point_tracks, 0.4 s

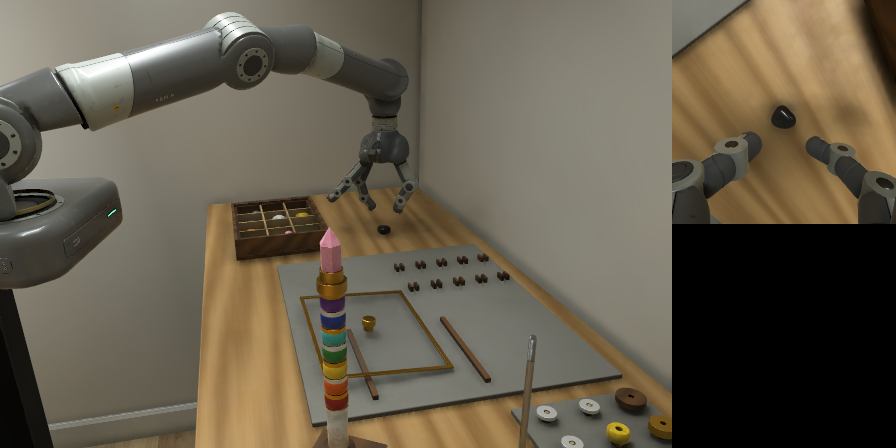R 115 -51 1313, 3 93 36, -92 -12 38, 43, tips 0 -34 176, 30 122 159, 0 32 178, -30 124 157. Base. Camera 486, -3 -94 -35
0: (383.5, 152.1, 1.269)
1: (396.1, 203.0, 1.301)
2: (371.0, 200.3, 1.325)
3: (0.000, -0.034, 0.176)
4: (0.030, 0.122, 0.159)
5: (0.000, 0.032, 0.178)
6: (-0.030, 0.124, 0.157)
base: (0.000, 0.000, 0.000)

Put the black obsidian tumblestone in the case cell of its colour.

0: (382.5, 153.9, 1.270)
1: (394.9, 204.9, 1.302)
2: (369.1, 202.4, 1.322)
4: (0.030, 0.125, 0.156)
